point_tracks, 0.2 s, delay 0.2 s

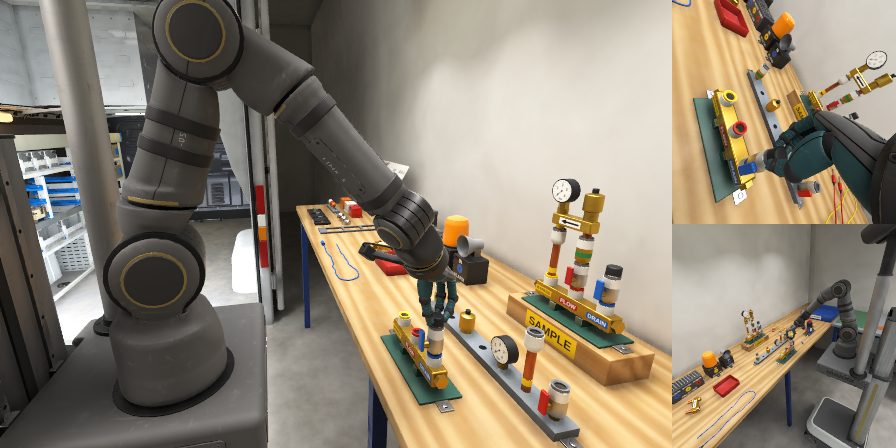R 169 155 575, 4 97 23, 74 -19 64, 15, tips 14 24 104, 18 51 105, 3 52 105. Base. Camera 447, -1 -96 -27
0: (436.9, 247.1, 0.548)
1: (429.3, 319.0, 0.564)
2: (440.9, 311.5, 0.587)
3: (0.014, 0.024, 0.104)
4: (0.018, 0.051, 0.105)
5: (0.003, 0.052, 0.105)
base: (0.000, 0.000, 0.000)

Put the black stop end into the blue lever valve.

0: (436.6, 247.1, 0.548)
1: (428.4, 319.3, 0.564)
2: (441.2, 311.1, 0.588)
3: (0.014, 0.022, 0.104)
4: (0.019, 0.054, 0.105)
5: (0.003, 0.054, 0.105)
